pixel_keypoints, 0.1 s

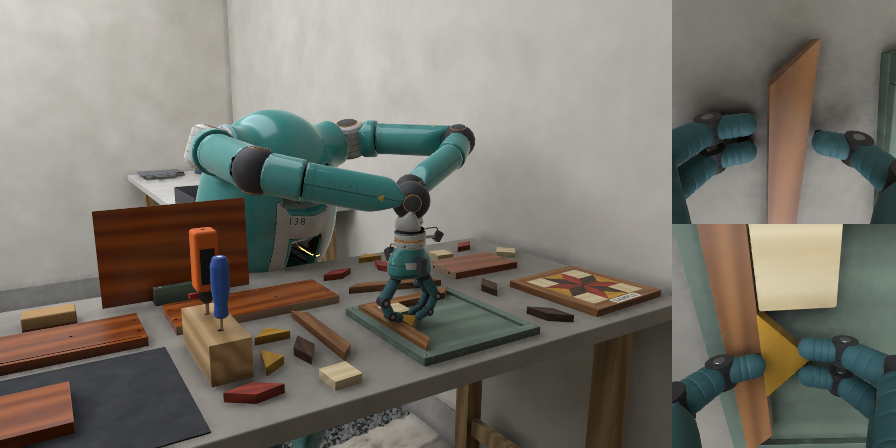R 140 186 1068, 0 98 20, 88 -10 46, 23, tips 0 -22 130, 12 18 131, -12 18 131. L 188 149 1337, 4 100 4, 21 3 -98, 39, tips 0 29 129, 12 -27 130, -12 -27 130. Base. Camera 432, -1 -98 -21

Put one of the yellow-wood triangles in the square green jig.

R572552500564643503576639497t500502500i500499500m500499500 L574517500579592504572588497t500496500i500505500m500505501 B500500500
